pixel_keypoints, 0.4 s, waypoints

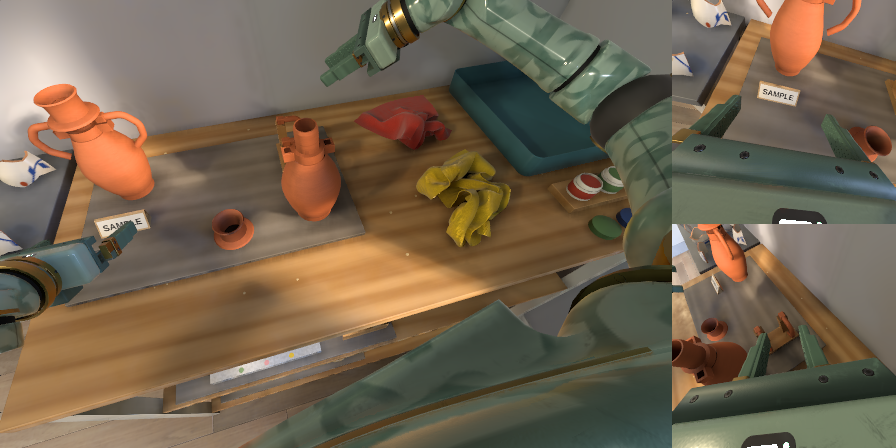R -9 -274 506, -77 21 60, 15 -86 49, 40. L -384 23 441, -23 -35 91, 96 -24 16, 110. Base. Camera 489, 0 -55 -84

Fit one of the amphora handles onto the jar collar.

R518291674471367597465339598 L195582501 B500500500
